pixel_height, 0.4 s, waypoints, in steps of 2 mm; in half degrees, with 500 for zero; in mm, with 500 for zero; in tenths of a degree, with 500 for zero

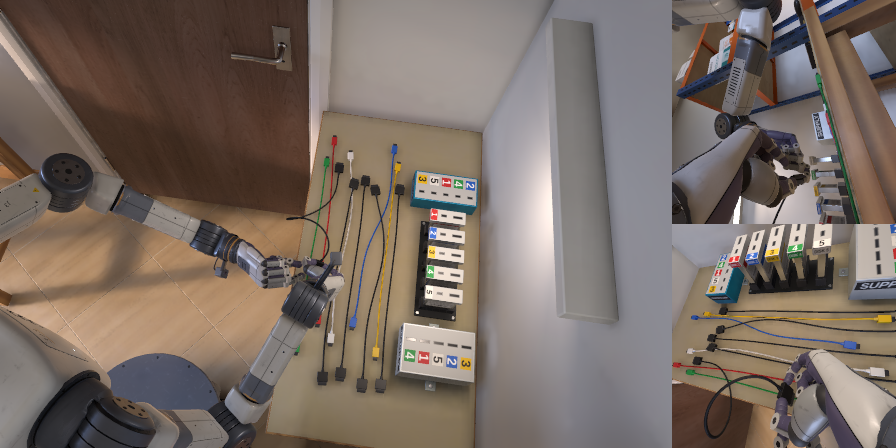R 0 1117 393, -35 57 74, 78 62 -11, 10, tips 18 31 106, 19 66 107, 6 45 62, -10 43 56, -22 41 51. L -43 1118 374, 98 16 13, -19 40 90, 8, tips 15 -31 125, 15 -64 126, 6 -44 74, -10 -40 66, -22 -39 60. Base. Camera 2000, 4 91 40, 100 -4 0

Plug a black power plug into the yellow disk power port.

R315262441500500500490t502516492i502485493m500500500r500500500l500500501 L301269441497499505492t501495499i500503499m500500500r500500499l500500500
